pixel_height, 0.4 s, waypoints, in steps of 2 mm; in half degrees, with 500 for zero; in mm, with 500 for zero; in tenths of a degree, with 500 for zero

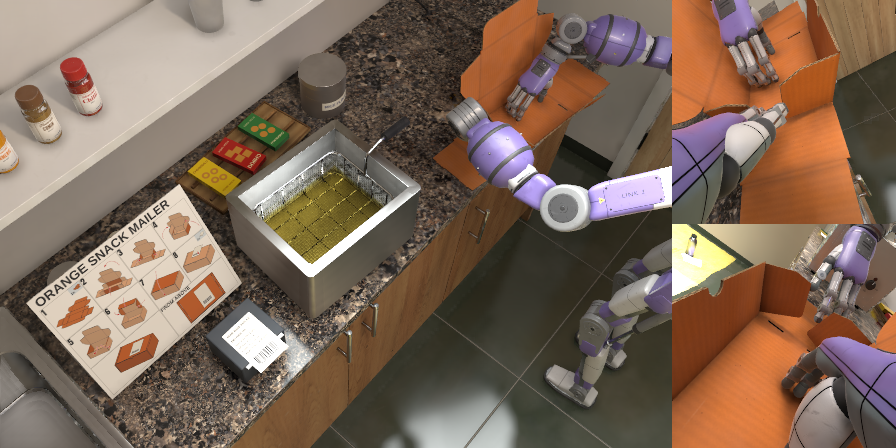R 506 1307 1244, -2 100 1, -74 -1 -67, 81, tips 16 -1 124, 21 95 125, 4 94 125, -13 96 121. L 326 1285 1052, -8 99 -12, -49 -15 -86, 31, tips 56 -104 74, 30 -144 95, 3 -154 101, -18 -145 98. Base. Camera 2234, 0 83 55, 100 1 0

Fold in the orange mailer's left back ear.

R529110456499500498485t499512501i500500500m502493501r500500500 L483144473498506500499t499499500i496501501m507498498r499500500 B500500500
